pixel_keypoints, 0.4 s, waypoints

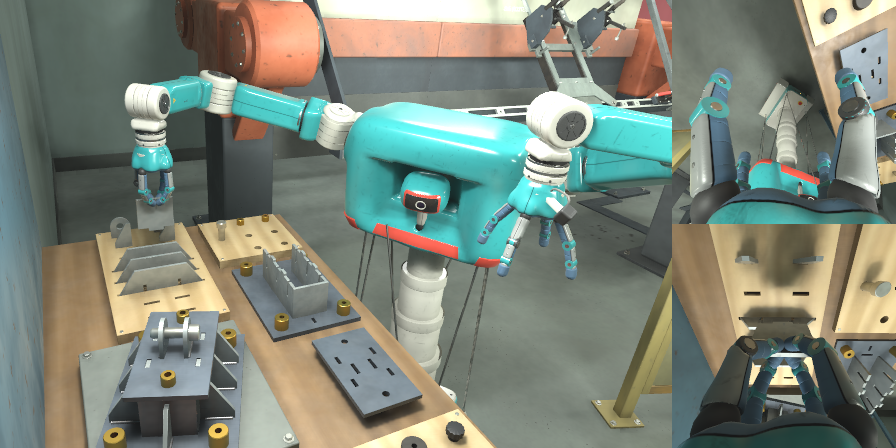R -394 -52 1146, -8 90 42, 95 20 -25, 6, tips 0 -9 121, 10 0 122, 0 10 122, -9 0 122. L 296 47 825, -7 90 42, -68 27 -68, 126, tips 0 73 123, 73 0 123, 0 -73 123, -73 0 123. Base. Camera 616, 7 -90 -43

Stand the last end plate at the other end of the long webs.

R392406509389482508397484510t500519487i470500476m500471477r530500476 L704437500665566500705523500 B500500500
